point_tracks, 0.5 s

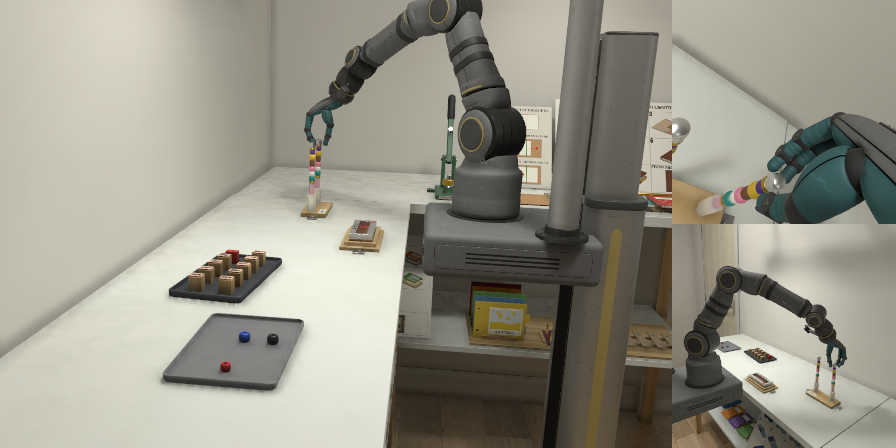R -40 -204 1753, 0 97 23, -89 -10 44, 19, tips 12 24 104, 20 55 105, 5 55 106. Base. Camera 1174, 3 -97 -23
0: (318.3, 90.3, 1.726)
1: (325.5, 140.4, 1.745)
2: (311.7, 139.6, 1.762)
3: (0.012, 0.024, 0.104)
4: (0.020, 0.055, 0.105)
5: (0.005, 0.055, 0.106)
base: (0.000, 0.000, 0.000)

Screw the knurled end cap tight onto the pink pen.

0: (319.4, 89.2, 1.727)
1: (325.8, 139.0, 1.756)
2: (310.3, 138.6, 1.753)
3: (0.012, 0.024, 0.105)
